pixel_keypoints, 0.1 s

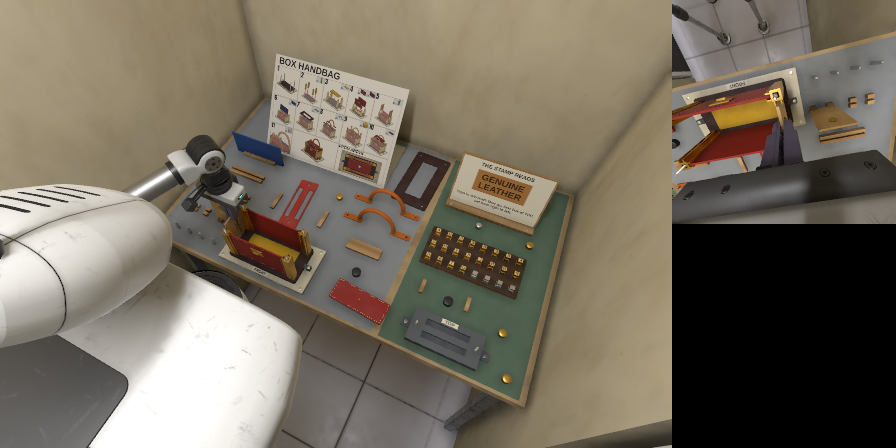R -268 -25 1057, 4 55 84, -89 -35 27, 3. Base. Camera 1007, -4 -54 -84

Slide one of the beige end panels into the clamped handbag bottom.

R385449516400491516395489514 B500500500
